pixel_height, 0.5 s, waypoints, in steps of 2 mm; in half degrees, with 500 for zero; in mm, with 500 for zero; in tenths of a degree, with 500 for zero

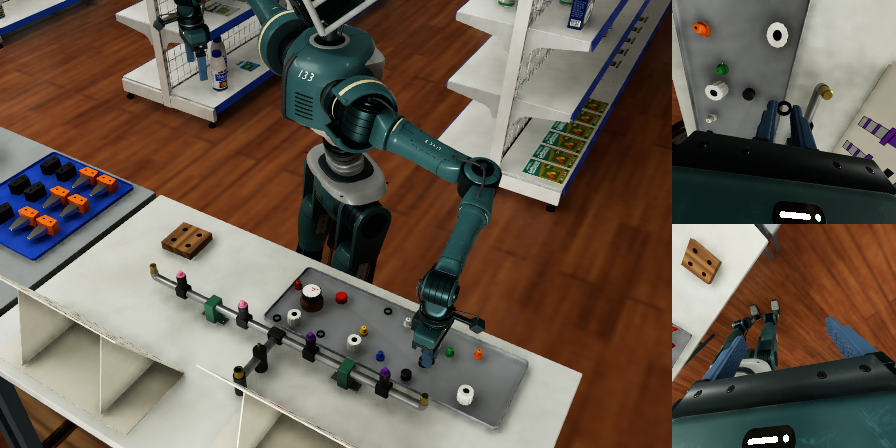R -381 902 1747, 0 100 0, -44 0 90, 110. L 213 1159 931, 1 100 0, -51 0 -86, 20. Base. Camera 2127, 1 65 76, 100 -1 0

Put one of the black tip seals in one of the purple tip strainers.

R196065613 L393363489500500500496 B500500500
